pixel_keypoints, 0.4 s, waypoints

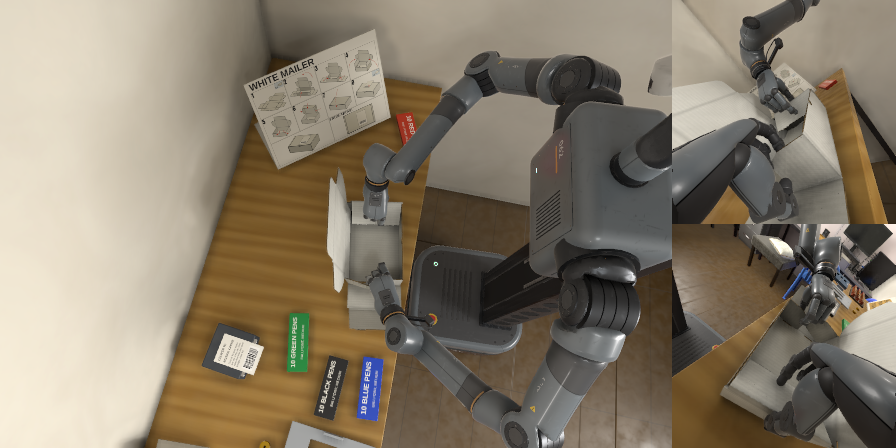R 124 -38 1328, 3 12 99, -11 99 -11, 26, tips 18 14 124, 26 68 124, 6 45 65, -14 43 57. L 126 164 1290, -14 -9 99, 29 95 13, 15, tips 17 -24 107, 26 -68 109, 6 -43 74, -13 -39 67. Base. Camera 1309, -1 -33 -94

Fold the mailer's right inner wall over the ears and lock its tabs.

R543474504540473503540489505t503544485i497467486m500499501r500499501 L552597499544593500540572499t500501500i500500500m500500500r500499504 B500500500
